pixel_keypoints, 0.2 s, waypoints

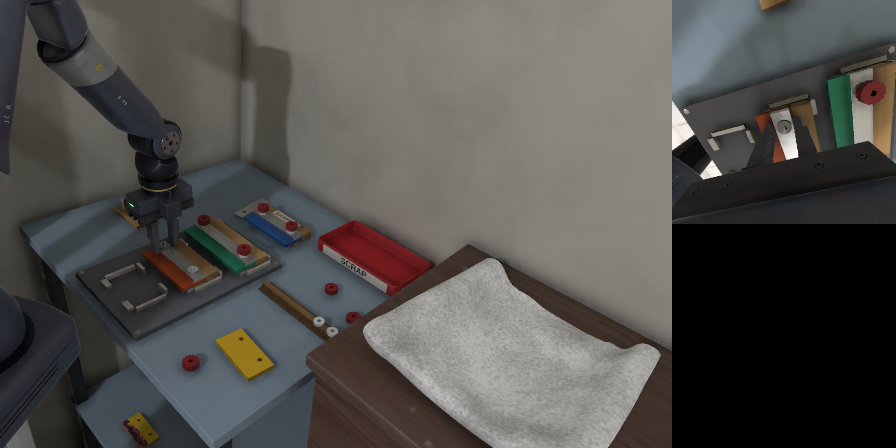R -335 37 1008, -11 84 53, 68 -33 66, 28. Camera 652, 10 -84 -53

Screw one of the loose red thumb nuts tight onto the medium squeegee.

R324446499317533498340518502
